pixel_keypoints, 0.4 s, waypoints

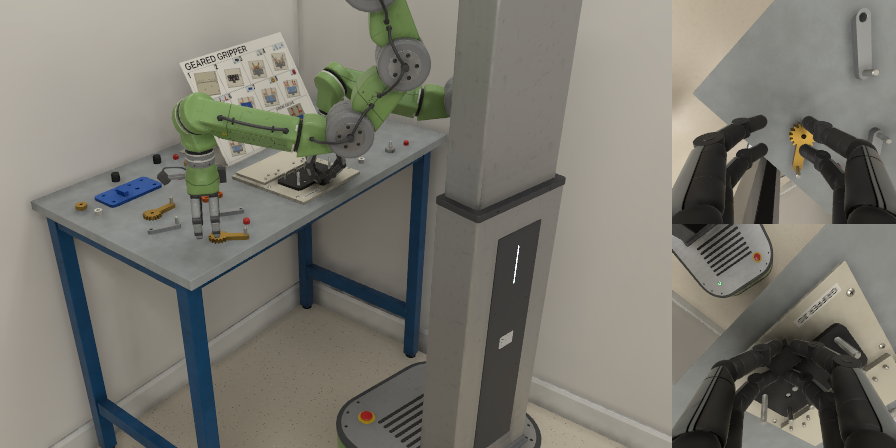R -33 -124 1786, -11 83 54, -98 0 -21, 7, tips 20 -9 145, 18 14 145, -18 6 146, -18 -14 146. L -276 5 1509, 1 88 48, -16 -47 87, 38, tips 18 27 146, 18 -27 146, -18 -27 146, -18 26 146. Base. Camera 776, -1 -88 -48

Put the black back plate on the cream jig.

R491363500492426501480426500t500497500i500503500m500503500r500498500 L329406501329474499343490503t500500499i500500500m500500500r500501500 B500500500
